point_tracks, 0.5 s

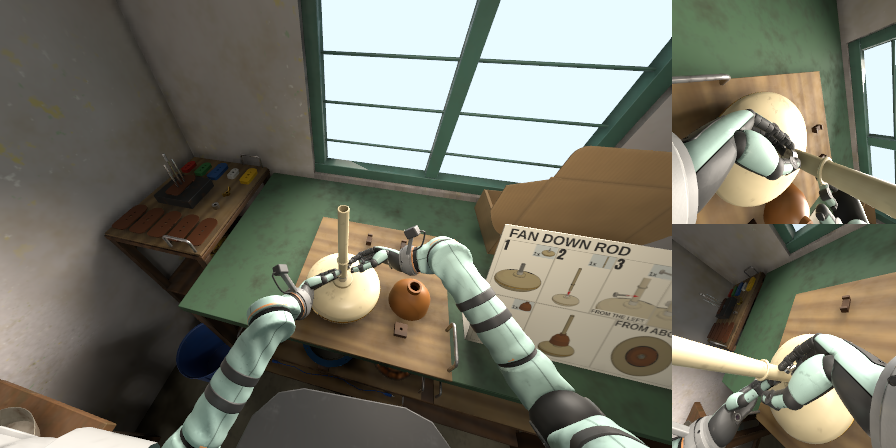R 41 96 572, -94 34 -4, -11 -20 97, 21, tips 13 13 105, 14 58 104, 5 36 62. L -3 120 593, 85 -37 37, 30 -24 -92, 11, tips 13 -26 104, 18 -48 105, 4 -50 105. Base. Camera 640, -1 -68 -74
0: (399.8, 246.5, 0.576)
1: (354.0, 267.2, 0.551)
2: (350.8, 260.8, 0.592)
3: (0.013, 0.013, 0.105)
4: (0.014, 0.058, 0.104)
5: (0.005, 0.036, 0.062)
10: (288.7, 296.3, 0.548)
11: (335.8, 272.0, 0.579)
12: (332.1, 272.6, 0.607)
13: (0.013, -0.026, 0.104)
14: (0.018, -0.048, 0.105)
15: (0.004, -0.050, 0.105)
base: (0.000, 0.000, 0.000)

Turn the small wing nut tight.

0: (396.4, 245.2, 0.589)
1: (351.7, 266.1, 0.560)
2: (348.3, 258.8, 0.608)
4: (0.012, 0.074, 0.105)
10: (288.9, 296.0, 0.548)
11: (335.4, 271.8, 0.584)
12: (332.9, 272.2, 0.602)
13: (0.012, -0.036, 0.101)
14: (0.017, -0.044, 0.104)
15: (0.004, -0.046, 0.104)
